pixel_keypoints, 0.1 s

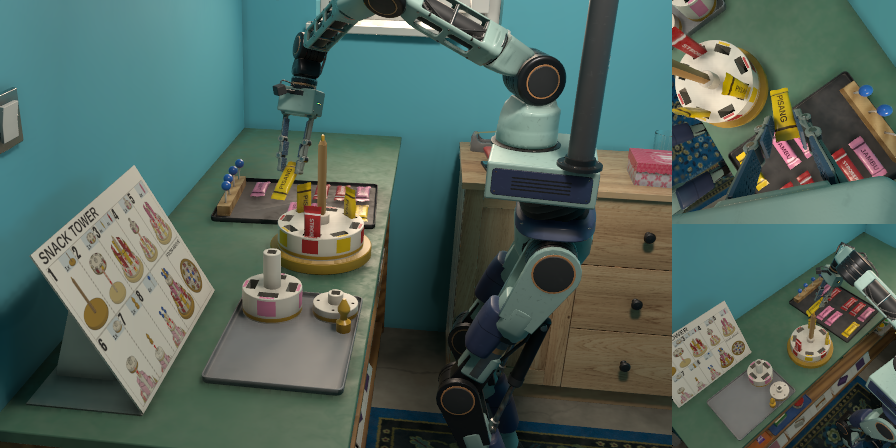R -109 -145 1906, -16 98 7, -90 -18 39, 35. Base. Camera 1518, 2 -92 -39

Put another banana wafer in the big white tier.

R447329464452407477437402478 B500500500
